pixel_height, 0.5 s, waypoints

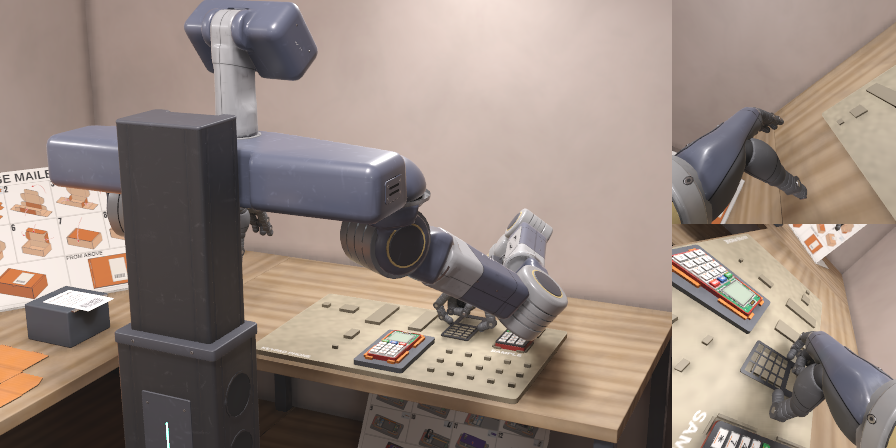R 238 745 1851, -1 100 0, -88 -1 48, 33, tips 15 13 110, 16 78 108, 6 43 74, -10 40 66, -21 39 59. L -175 598 1946, 11 97 23, -43 26 -86, 96, tips 15 12 123, 21 -106 124, 4 -106 125, -13 -107 122, -28 -104 102. Base. Camera 760, 0 28 96, 100 2 0

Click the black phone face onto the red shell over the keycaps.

R464327014500500500484t500506499i500498501m500500496r500500496l501501496 L252244162 B500500500
